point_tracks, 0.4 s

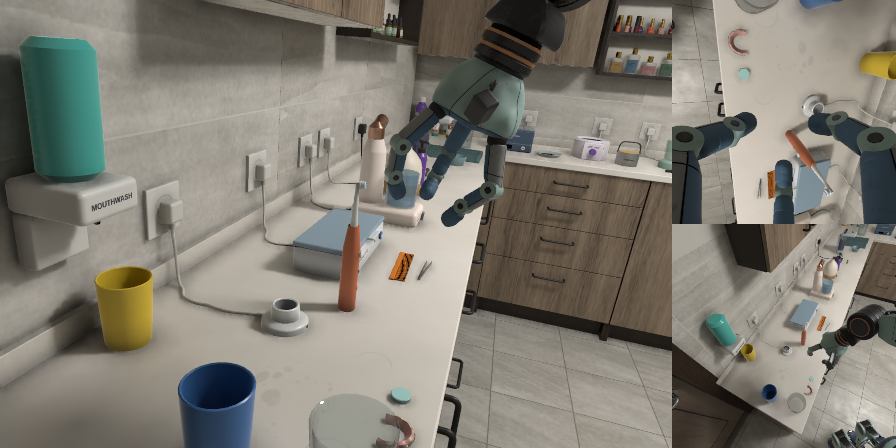R 100 -31 544, -41 82 39, -63 -57 54, 53, tips 0 -36 147, 29 16 147, -29 16 147. Camera 1240, 7 -94 -33
0: (482.3, 93.9, 0.497)
1: (450.1, 212.7, 0.525)
2: (402.5, 177.6, 0.564)
3: (0.000, -0.036, 0.147)
4: (0.029, 0.016, 0.147)
5: (-0.029, 0.016, 0.147)

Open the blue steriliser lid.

0: (476.1, 125.4, 0.591)
1: (428.6, 216.1, 0.619)
2: (409.8, 190.8, 0.662)
3: (0.000, -0.033, 0.147)
4: (0.028, 0.016, 0.146)
5: (-0.028, 0.016, 0.146)
